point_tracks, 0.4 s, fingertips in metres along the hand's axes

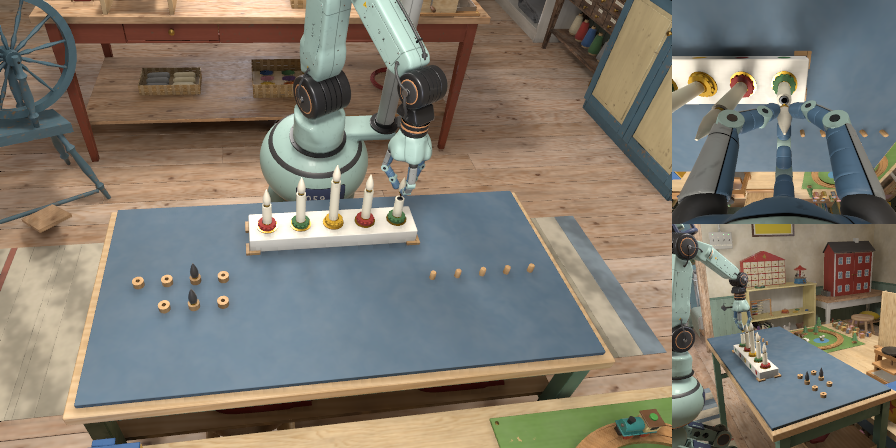R 154 -88 1200, -6 72 69, 93 30 -23, 13, tips 0 -14 146, 13 7 146, -13 7 146. Base. Camera 913, 6 -72 -69
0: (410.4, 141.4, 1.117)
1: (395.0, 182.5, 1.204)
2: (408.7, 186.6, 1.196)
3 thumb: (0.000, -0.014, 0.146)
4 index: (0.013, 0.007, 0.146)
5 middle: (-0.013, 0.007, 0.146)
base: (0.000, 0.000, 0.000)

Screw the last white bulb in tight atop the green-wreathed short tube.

0: (409.3, 144.3, 1.124)
1: (396.7, 185.8, 1.209)
2: (405.0, 188.2, 1.205)
3 thumb: (0.000, -0.004, 0.141)
4 index: (0.001, 0.001, 0.139)
5 middle: (-0.001, 0.000, 0.140)
